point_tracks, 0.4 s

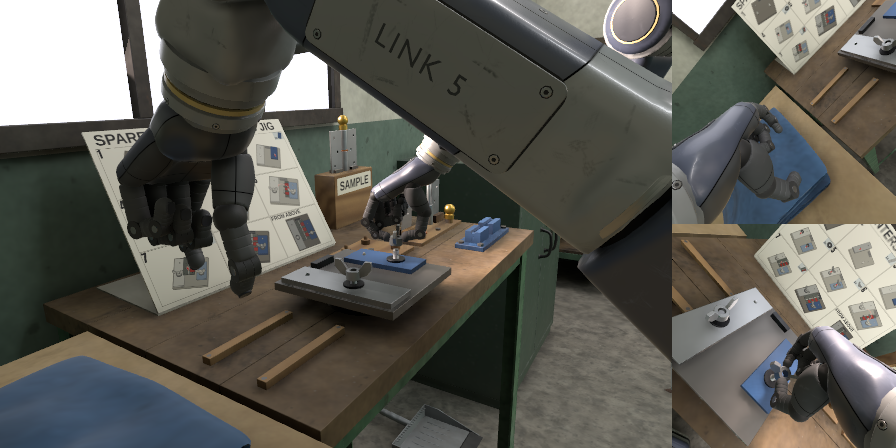R 94 30 748, 4 97 24, -95 -4 30, 8, tips 17 29 106, 18 61 108, 6 45 65, -10 43 57, -22 41 52. L -92 37 363, 4 97 25, 64 17 -75, 41, tips 15 -9 117, 15 -85 118, 6 -44 74, -10 -40 66, -21 -39 59. Base. Camera 296, -4 -97 -25
0: (394.0, 166.3, 0.719)
1: (403.2, 242.4, 0.744)
2: (385.5, 241.4, 0.753)
3: (0.017, 0.029, 0.106)
4: (0.018, 0.061, 0.108)
5: (0.006, 0.045, 0.065)
6: (-0.010, 0.043, 0.057)
7: (-0.022, 0.041, 0.052)
10: (199.0, 111.5, 0.333)
11: (235.1, 282.0, 0.340)
12: (199.2, 262.5, 0.386)
13: (0.015, -0.009, 0.117)
14: (0.015, -0.085, 0.118)
15: (0.006, -0.044, 0.074)
16: (-0.010, -0.040, 0.066)
17: (-0.021, -0.039, 0.059)
base: (0.000, 0.000, 0.000)

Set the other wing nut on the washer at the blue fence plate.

0: (393.7, 170.8, 0.721)
1: (402.1, 246.4, 0.746)
2: (386.1, 245.5, 0.754)
3: (0.017, 0.030, 0.105)
4: (0.018, 0.058, 0.106)
7: (-0.021, 0.041, 0.052)
14: (0.015, -0.084, 0.118)
17: (-0.022, -0.039, 0.059)
